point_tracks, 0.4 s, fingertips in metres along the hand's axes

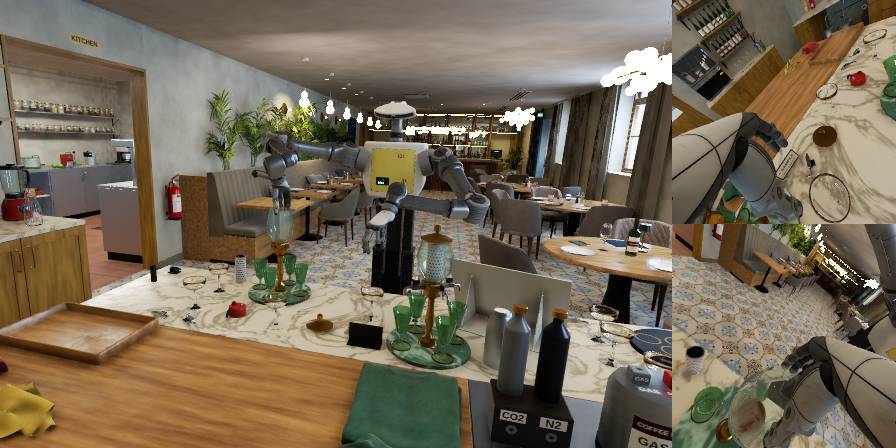R -252 -63 1763, -4 98 21, 21 -20 96, 90, tips 10 -3 135, 25 102 135, 6 104 135, -11 100 131. L 149 92 1548, -3 98 21, 66 -14 73, 77, tips 11 -4 134, 26 -97 136, 7 -98 135, -11 -44 71. Base. Camera 702, 3 -98 -21
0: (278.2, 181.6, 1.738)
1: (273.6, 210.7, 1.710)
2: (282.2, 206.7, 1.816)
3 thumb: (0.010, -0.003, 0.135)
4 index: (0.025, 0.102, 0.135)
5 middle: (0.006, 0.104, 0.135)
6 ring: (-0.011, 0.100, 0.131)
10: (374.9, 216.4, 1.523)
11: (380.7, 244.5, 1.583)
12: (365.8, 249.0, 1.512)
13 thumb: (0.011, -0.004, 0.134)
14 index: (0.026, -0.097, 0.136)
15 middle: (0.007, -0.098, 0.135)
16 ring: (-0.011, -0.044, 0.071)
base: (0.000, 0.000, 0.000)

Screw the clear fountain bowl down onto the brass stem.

0: (278.2, 181.6, 1.740)
1: (270.8, 210.1, 1.727)
2: (285.5, 207.4, 1.803)
3 thumb: (0.010, 0.026, 0.136)
4 index: (0.024, 0.086, 0.136)
5 middle: (0.007, 0.094, 0.135)
6 ring: (-0.011, 0.095, 0.132)
10: (374.8, 216.4, 1.523)
11: (380.7, 244.5, 1.584)
12: (365.7, 249.0, 1.512)
16 ring: (-0.011, -0.043, 0.071)
